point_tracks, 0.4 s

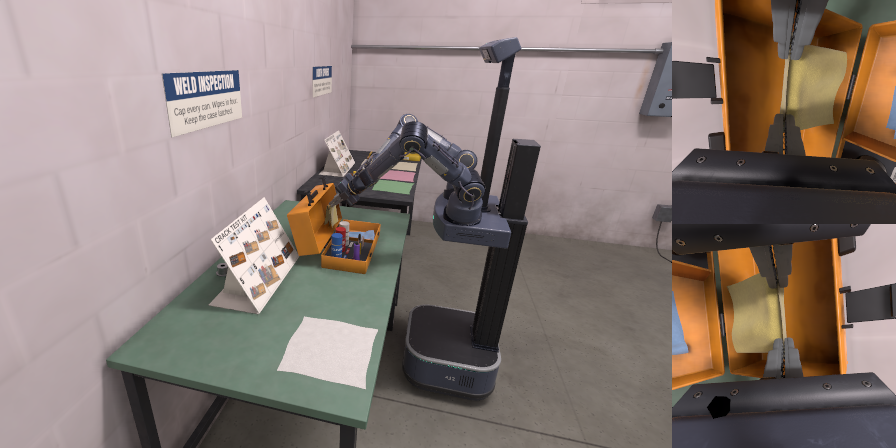R 5 -128 1820, -77 63 7, -63 -76 -15, 2. L -17 -94 1741, -70 48 52, 63 76 15, 2. Base. Camera 804, 2 -92 -40
0: (355.3, 180.6, 1.812)
1: (337.4, 198.2, 1.822)
2: (334.6, 194.7, 1.819)
10: (350.2, 188.9, 1.679)
11: (332.9, 204.6, 1.743)
12: (329.9, 200.9, 1.740)
base: (0.000, 0.000, 0.000)

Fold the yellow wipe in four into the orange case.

0: (354.7, 182.1, 1.816)
1: (336.9, 199.7, 1.826)
2: (333.9, 196.1, 1.823)
10: (349.6, 190.6, 1.682)
11: (332.5, 206.2, 1.747)
12: (329.2, 202.3, 1.743)
